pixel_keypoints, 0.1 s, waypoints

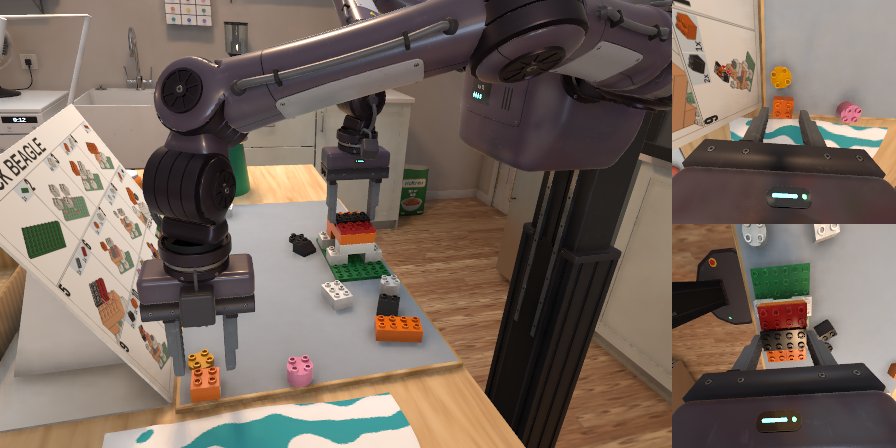R 28 -18 828, -5 91 41, -96 7 -26, 63. L -147 152 513, -5 91 41, 97 -5 23, 44. Base. Camera 410, 5 -91 -41

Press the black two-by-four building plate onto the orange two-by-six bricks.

R519394504533488502495492506 L361562499398696499340706499 B500500500
